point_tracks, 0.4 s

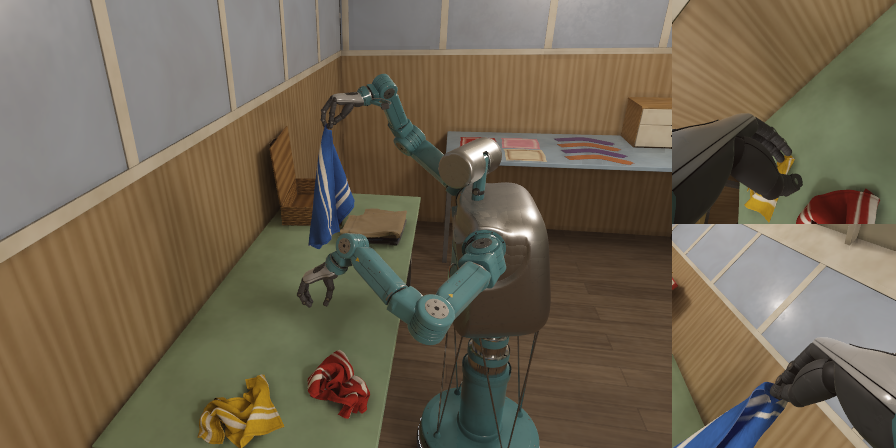R -23 -325 1614, -52 82 22, -81 -40 -43, 0, tips 11 44 123, 20 40 121, 5 55 127. L -52 222 1419, 3 90 43, 99 5 -16, 29, tips 15 -25 124, 21 -69 125, 4 -69 125. Base. Camera 1040, -3 -90 -43
0: (347.5, 91.0, 1.588)
1: (330.5, 124.9, 1.618)
2: (325.5, 121.9, 1.610)
3: (0.011, 0.044, 0.123)
4: (0.020, 0.040, 0.121)
5: (0.005, 0.055, 0.127)
10: (315.0, 264.2, 1.368)
11: (325.3, 301.1, 1.415)
12: (308.4, 299.8, 1.423)
13: (0.015, -0.025, 0.124)
14: (0.021, -0.069, 0.125)
15: (0.004, -0.069, 0.125)
base: (0.000, 0.000, 0.000)

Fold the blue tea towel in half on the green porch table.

0: (347.5, 90.9, 1.587)
1: (330.5, 124.9, 1.618)
2: (325.5, 121.9, 1.610)
3: (0.021, 0.080, 0.102)
4: (0.018, 0.026, 0.113)
5: (0.005, 0.036, 0.117)
10: (315.0, 264.2, 1.368)
11: (325.4, 301.1, 1.415)
12: (308.4, 299.8, 1.423)
13: (0.015, -0.024, 0.124)
14: (0.021, -0.069, 0.126)
15: (0.004, -0.070, 0.125)
